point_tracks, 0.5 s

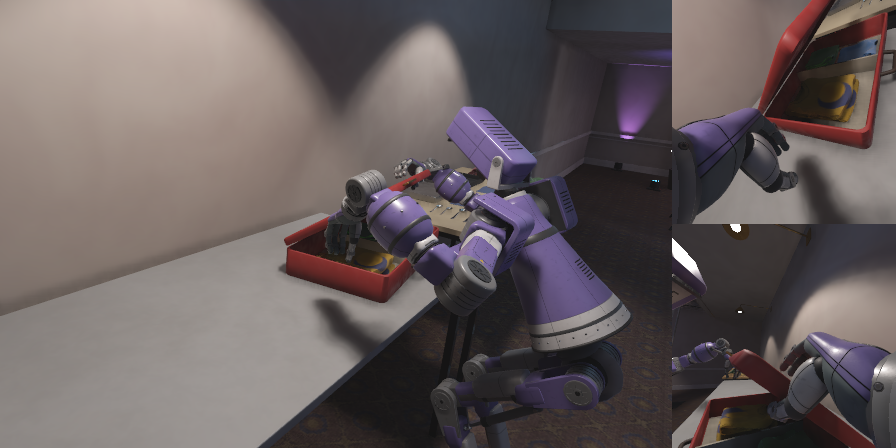R 262 -158 1711, -31 70 -65, -62 -66 -42, 51, tips 15 14 124, 21 79 126, 4 79 125, -13 80 122. L 22 72 1187, -8 95 31, 39 32 -86, 35, tips 15 -22 124, 21 -71 125, 4 -72 125, -13 -72 122. Base. Camera 604, 9 -95 -31
0: (414.1, 159.0, 1.789)
1: (412.8, 186.1, 1.726)
2: (402.0, 172.3, 1.696)
3: (0.015, 0.014, 0.124)
4: (0.021, 0.079, 0.126)
5: (0.004, 0.079, 0.125)
6: (-0.013, 0.080, 0.122)
10: (348.1, 206.0, 1.149)
11: (348.2, 256.0, 1.163)
12: (339.3, 247.8, 1.210)
13: (0.015, -0.022, 0.124)
14: (0.021, -0.071, 0.125)
15: (0.004, -0.072, 0.125)
16: (-0.013, -0.072, 0.122)
base: (0.000, 0.000, 0.000)

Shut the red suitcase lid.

0: (423.0, 170.1, 1.776)
1: (416.9, 199.3, 1.731)
2: (409.5, 185.9, 1.692)
3: (0.015, 0.015, 0.124)
4: (0.022, 0.079, 0.126)
5: (0.004, 0.080, 0.125)
6: (-0.013, 0.080, 0.121)
10: (348.1, 206.0, 1.149)
11: (348.2, 256.0, 1.163)
12: (339.3, 247.9, 1.210)
